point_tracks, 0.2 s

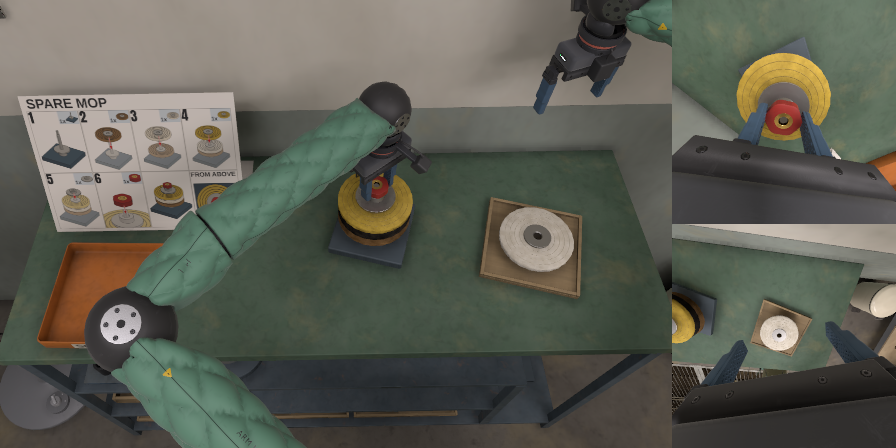R 420 -228 962, 1 54 84, 94 -30 18, 110. L 80 -73 1039, 1 54 84, -79 53 -32, 46. Camera 1007, -1 -53 -85
0: (594.9, 41.4, 0.861)
1: (536.7, 105.6, 0.951)
2: (599.0, 87.1, 0.974)
10: (379.9, 144.7, 0.938)
11: (363.4, 194.0, 1.029)
12: (389.0, 177.0, 1.050)

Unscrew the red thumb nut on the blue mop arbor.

0: (594.9, 41.6, 0.861)
1: (536.7, 105.7, 0.951)
2: (598.9, 87.2, 0.974)
10: (379.9, 143.1, 0.935)
11: (370.7, 195.0, 1.023)
12: (380.8, 173.7, 1.050)
